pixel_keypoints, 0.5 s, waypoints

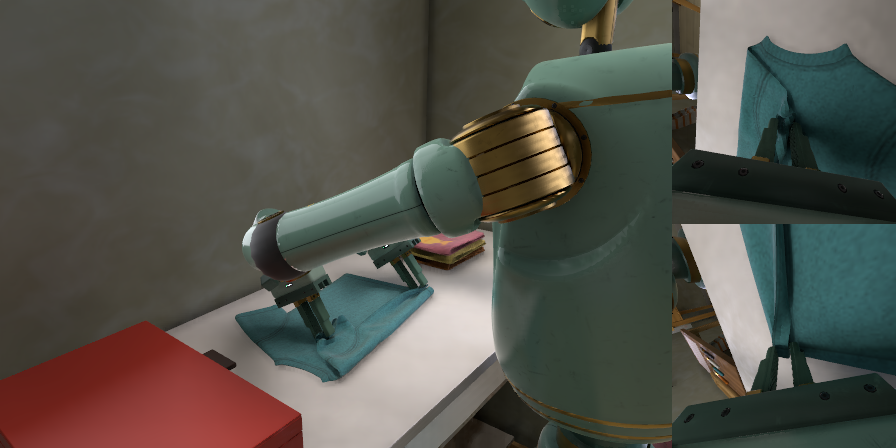R 182 131 1186, 55 84 -7, -64 47 60, 18. L -25 201 1000, 46 89 1, -71 36 61, 18. Base. Camera 1312, -3 -95 -32

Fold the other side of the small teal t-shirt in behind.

R543506504573573513560580513 L449558505464646515479643516
